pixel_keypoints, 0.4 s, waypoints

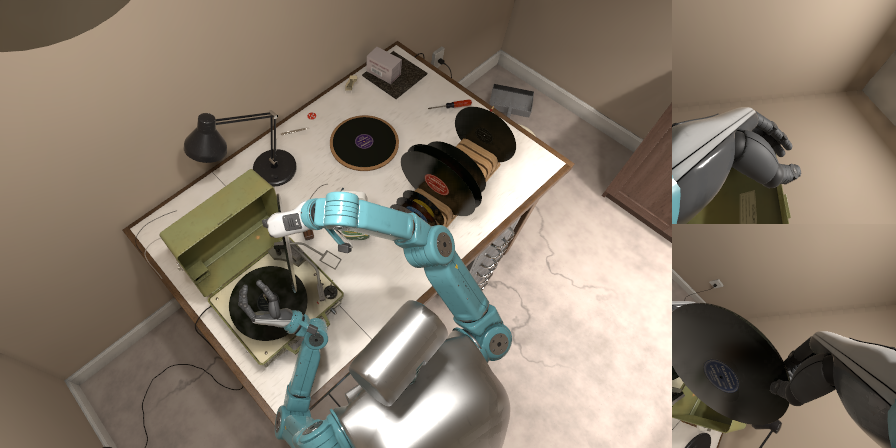R -127 -5 1178, -21 -11 97, -95 25 -18, 0, tips 16 38 123, 20 53 125, 5 52 125. L -219 169 1343, -35 -91 -23, 92 -38 7, 24, tips 15 -27 124, 21 -66 125, 4 -66 125. Base. Camera 1609, -5 -49 -87

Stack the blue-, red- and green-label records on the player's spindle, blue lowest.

R451504499t501529486i499479489m500490494 L449640542442579543430585545t500500500i500500500m500500500 B500500500
